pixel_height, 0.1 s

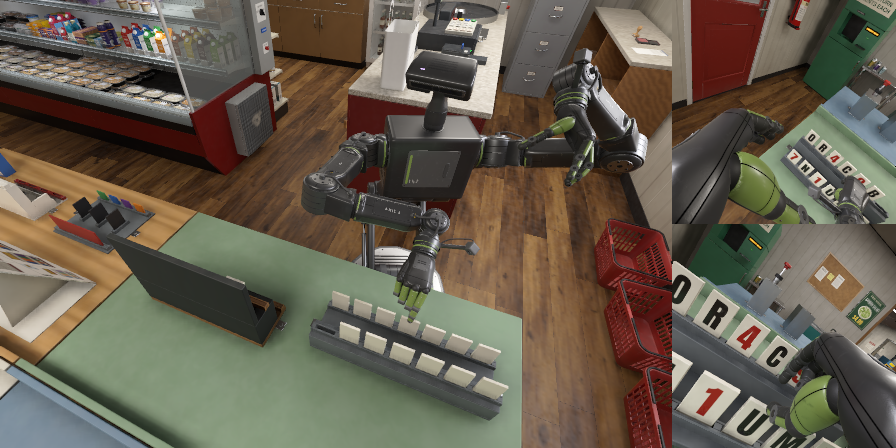R 181 674 376, -20 86 -48, -34 -52 -78, 12, tips 15 27 124, 15 67 125, 7 43 73, -10 40 66, -21 39 59. L 454 388 580, -73 55 -41, -54 -10 83, 96, tips 15 12 123, 21 -106 124, 4 -106 125, -13 -107 122, -28 -104 102. Base. Camera 787, 0 71 70, 100 0 0

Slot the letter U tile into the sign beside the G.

R410314098t500500500i500500500m500500500r500500500l500500500 L546159398500500500500 B500500500
